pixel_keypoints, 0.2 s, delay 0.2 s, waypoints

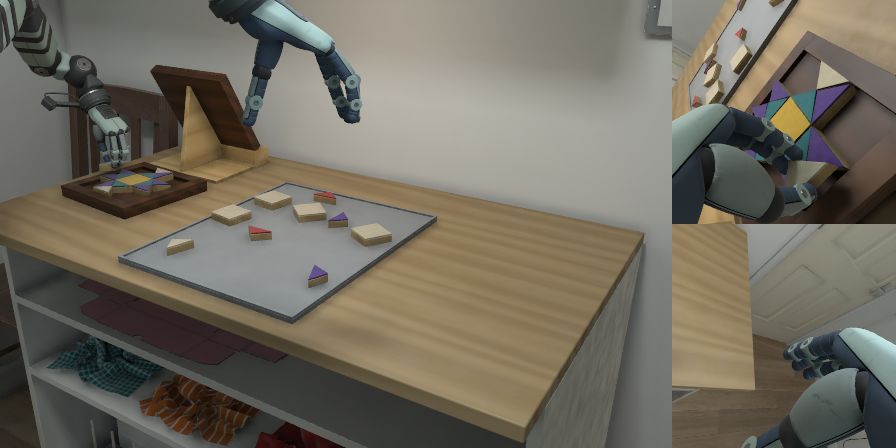R -37 -111 692, -1 92 38, 96 -11 27, 81, tips 13 -10 103, 18 89 104, 3 90 105, -11 90 102. L -478 -135 1480, 0 93 38, -79 -23 56, 18, tips 12 -24 104, 20 -54 105, 5 -54 105, -8 -35 51. Base. Camera 499, 0 -92 -38

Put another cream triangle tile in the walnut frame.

R460147500412339500510329500 L270330504275411500281414506t501496500i500503500m500502500r500500500 B500500500
